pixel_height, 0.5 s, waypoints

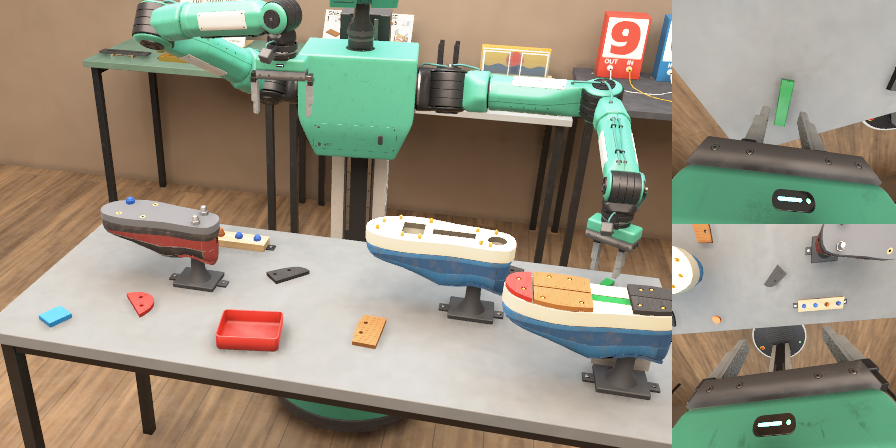R -112 513 1588, 0 100 0, -99 0 13, 110. L 648 844 1458, 0 100 1, -73 -1 69, 42. Base. Camera 907, 1 45 89, 100 -2 0

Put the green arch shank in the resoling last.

R282108394500500500500 L604269059500500500500 B500500500
